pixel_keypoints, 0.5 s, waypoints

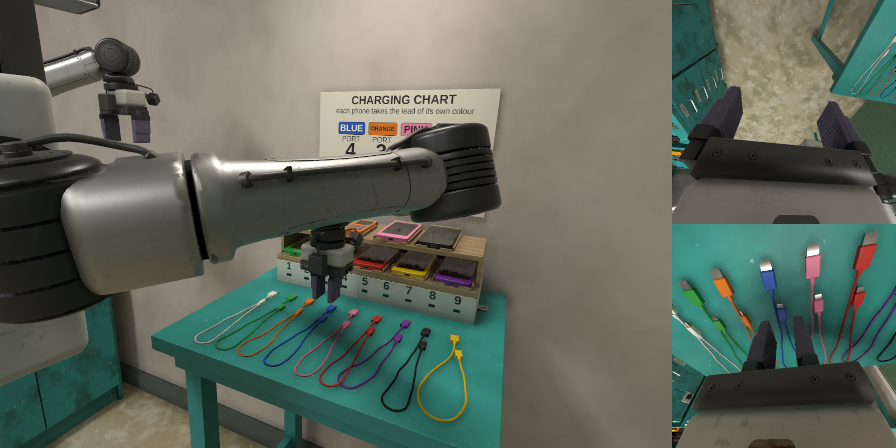R -20 141 751, -3 97 24, 89 14 -44, 24. L -499 -208 868, -3 97 25, 90 14 -41, 94. Base. Camera 383, 3 -97 -24

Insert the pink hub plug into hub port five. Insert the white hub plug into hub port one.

R491517499480597499499604499 L286289499 B500502428
